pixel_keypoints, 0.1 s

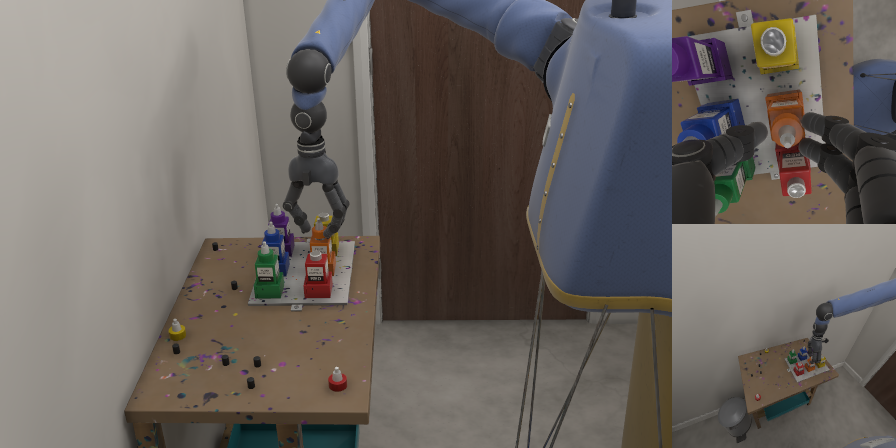R -42 3 1777, 6 89 46, 96 8 -28, 34, tips 0 -29 176, 15 28 178, -15 28 178. Base. Camera 946, -6 -89 -46

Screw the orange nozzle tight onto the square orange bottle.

R477429500469502494493498505t500500500i500499500m500500500
